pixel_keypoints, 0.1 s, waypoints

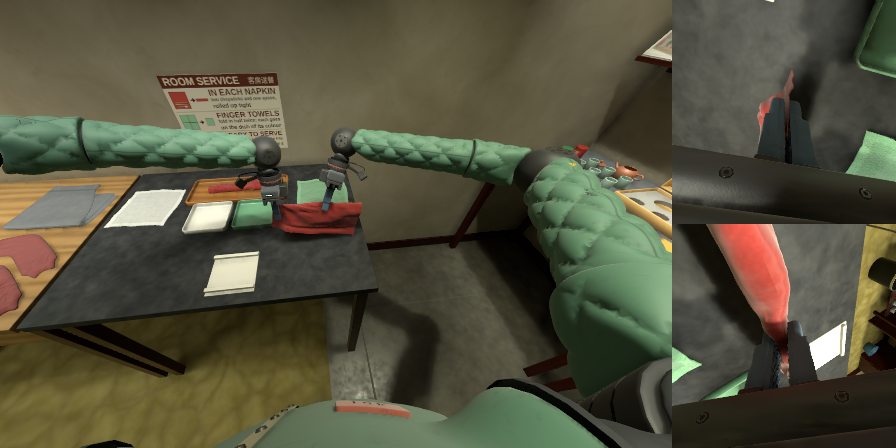R -36 -59 742, -30 90 31, 10 35 -93, 9. L -192 -27 739, 2 81 59, -12 -58 80, 2. Base. Head -7 46. Camera 1434, 1 -69 -72

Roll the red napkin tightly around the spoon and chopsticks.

R499419502488471494488474506 L434437501441483506441491495 B501503500 E500500
